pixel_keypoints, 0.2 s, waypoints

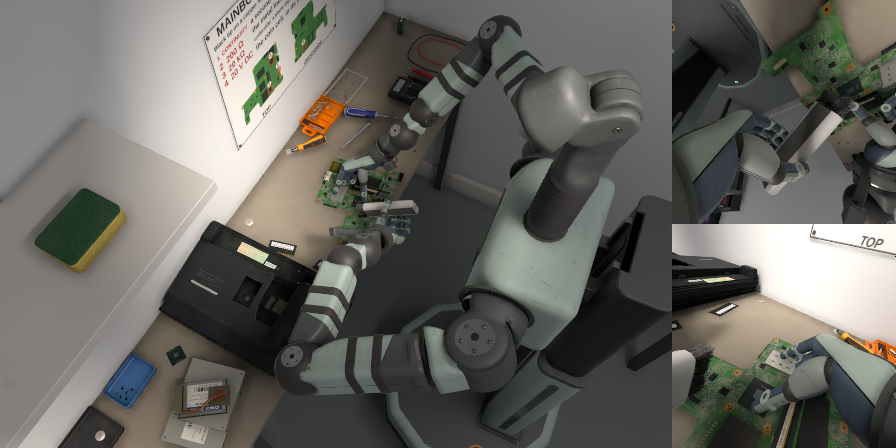R 34 -76 1419, -17 88 44, -94 -28 20, 46, tips 13 -2 106, 16 77 107, 5 38 53, -9 36 47. L 132 -31 1305, 27 -81 52, -41 -59 -70, 36, tips 15 -14 105, 17 -63 105, 3 -62 105, -11 -62 102. Base. Camera 1971, -4 -49 -87

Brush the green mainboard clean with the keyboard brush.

R521388503523459504504451503t500515502i498489501m500500500r500499501 L528534516537462519544479511t499478495i500514497m500506498r500502500 B500500500
